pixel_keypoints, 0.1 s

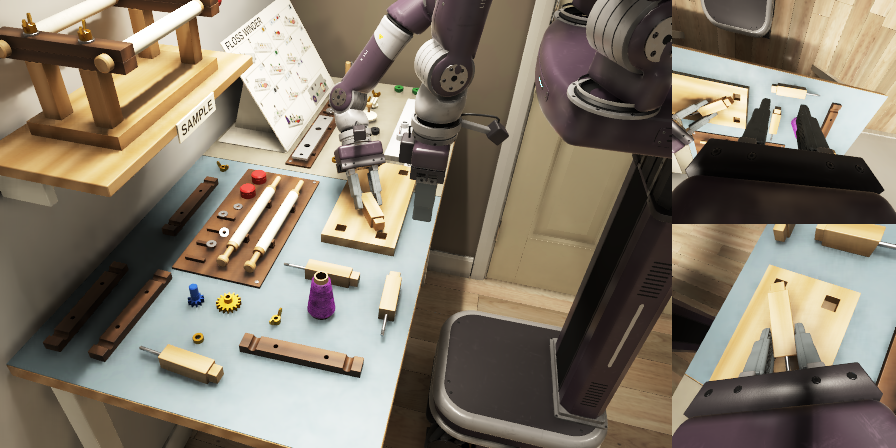R 67 -46 1121, 19 98 -3, -96 17 -23, 31. L 139 -31 839, -1 78 62, -25 60 -76, 38. Base. Camera 700, 1 -78 -63

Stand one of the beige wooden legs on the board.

R520379497535461493526464500 L596369500
